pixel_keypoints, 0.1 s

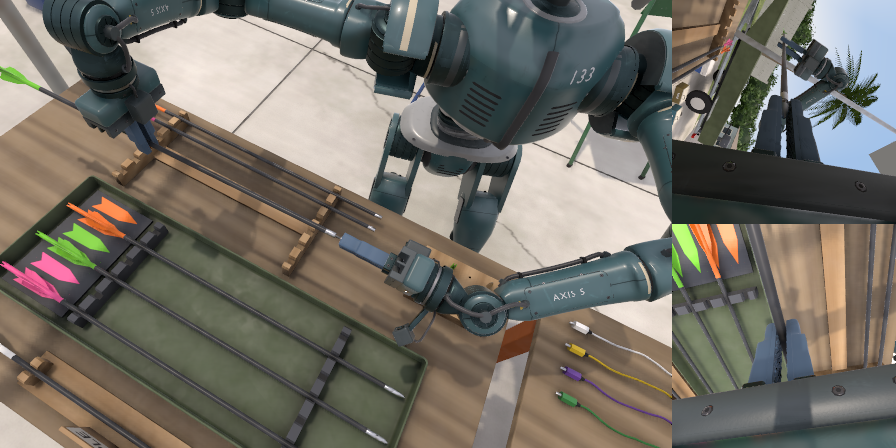R -318 -136 622, -8 50 86, 46 -75 47, 7. L 19 29 557, -88 -44 16, -6 -23 -97, 7. Base. Camera 1517, 9 -49 -87

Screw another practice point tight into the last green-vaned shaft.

R281291499307384502316372497 L581581500509524506509528494 B500500500
